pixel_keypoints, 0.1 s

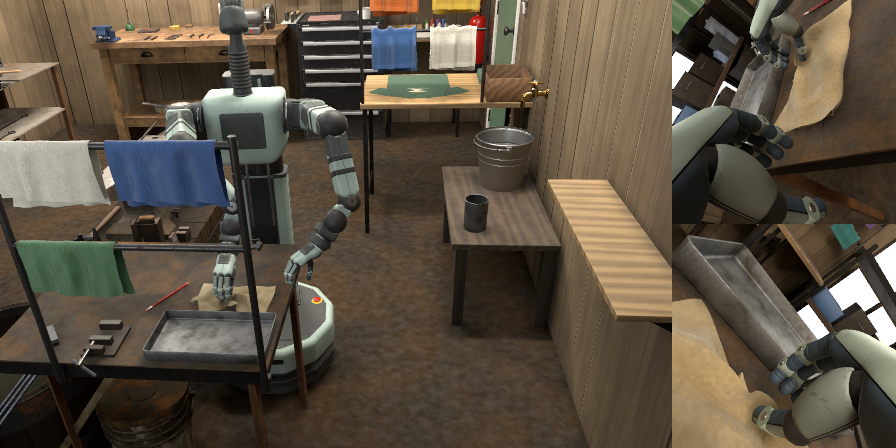R -312 203 1685, 0 98 19, -12 19 -97, 22, tips 12 22 104, 18 57 105, 3 57 105, -11 57 102. L -108 161 1710, -10 91 40, 85 -13 51, 50, tips 13 -8 105, 18 -71 106, 3 -70 105, -11 -72 102. Base. Camera 1724, -4 -88 -47

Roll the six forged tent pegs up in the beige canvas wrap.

R390539497394595502390604497t500497500i500503500m500502500r500503500 L465525500474577501451583499t500500500i500500500m500500500r500500500 B500500500
